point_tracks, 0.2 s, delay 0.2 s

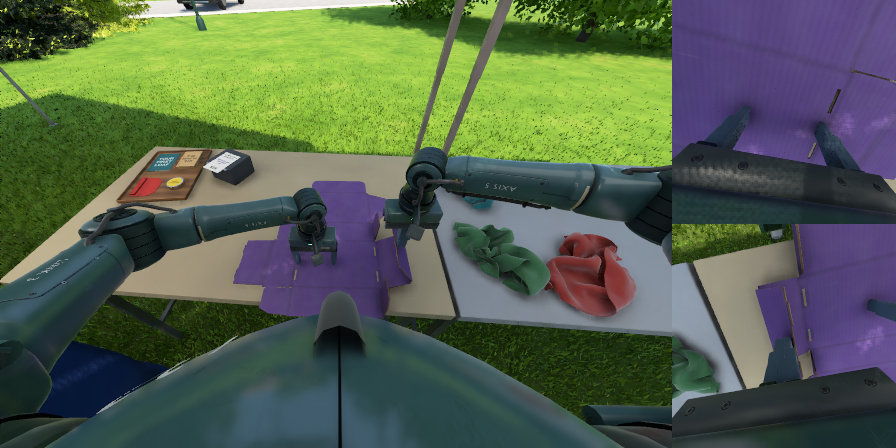R 161 42 550, 1 66 75, -100 0 1, 0. L -56 100 626, 0 66 75, -100 -2 1, 88. Base. Head 1 49. Camera 551, 0 -66 -75
0: (413.1, 204.8, 0.460)
1: (404.8, 240.1, 0.550)
2: (396.6, 240.1, 0.551)
10: (311.5, 231.9, 0.536)
11: (295.6, 258.5, 0.627)
12: (334.1, 259.3, 0.625)
base: (0.000, 0.000, 0.000)
head: (0.011, 0.850)

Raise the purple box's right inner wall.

0: (376.4, 206.1, 0.467)
1: (374.0, 240.8, 0.557)
2: (365.9, 240.7, 0.557)
10: (311.4, 234.7, 0.544)
11: (295.8, 260.6, 0.635)
12: (333.8, 261.7, 0.633)
